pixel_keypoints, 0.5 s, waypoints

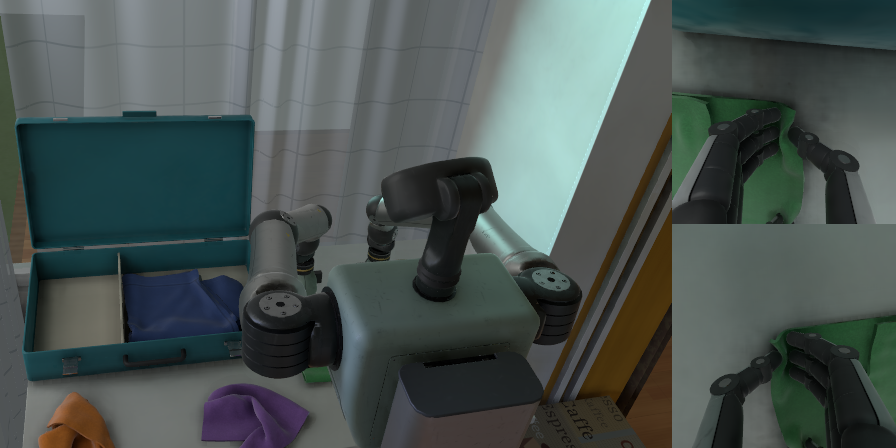R 98 213 1935, -9 85 52, 27 52 -81, 7, tips 0 -11 143, 23 12 145, 0 13 146, -23 12 145. L -99 237 1860, -9 85 52, -28 -53 80, 8, tips 0 13 144, 23 -13 145, 0 -13 146, -23 -12 146. Base. Camera 1320, 13 -80 -59

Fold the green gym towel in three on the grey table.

R540562501534612499536618502t500502502i500496502m500494501r500496502 L465579501460630499463637502t500495501i500505501m500507501r500507501 B500500500
